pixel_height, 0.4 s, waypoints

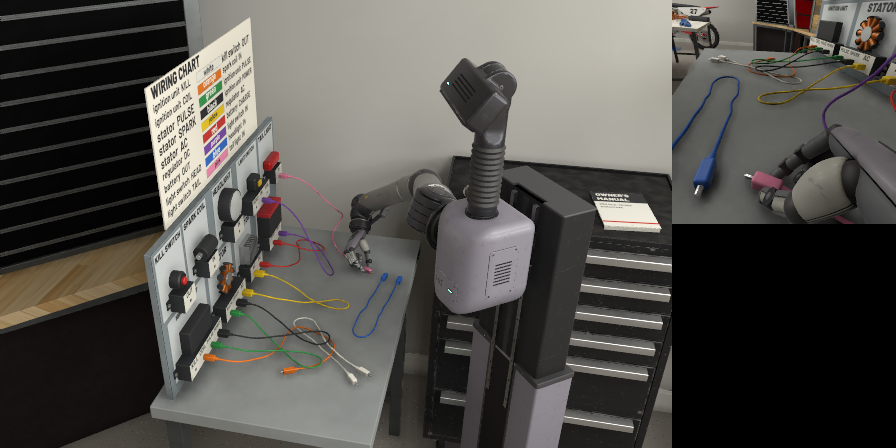R 80 1110 1714, 42 74 -52, -78 0 -63, 2, tips 13 28 104, 13 49 105, 6 37 62, -8 33 54. Base. Camera 1122, 0 49 87, 100 1 0

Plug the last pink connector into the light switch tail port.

R365267012500500500498t502508498i501492497m500500496r500500496 B500500500
